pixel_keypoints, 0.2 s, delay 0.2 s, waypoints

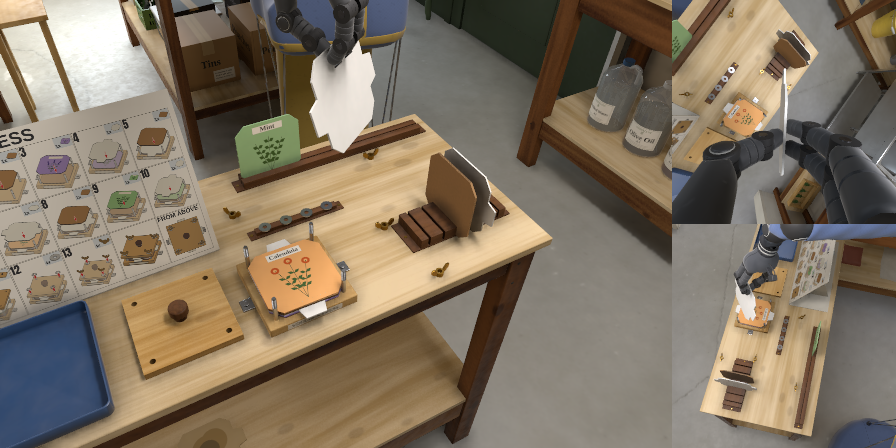R -6 -233 731, 32 79 52, 82 4 -57, 0, tips 0 -11 176, 15 9 177, -15 10 178. Base. Camera 1626, 0 -71 -70

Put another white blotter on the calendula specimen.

R432157546463292528472290525t500512494i500491496m500490496 B500501500
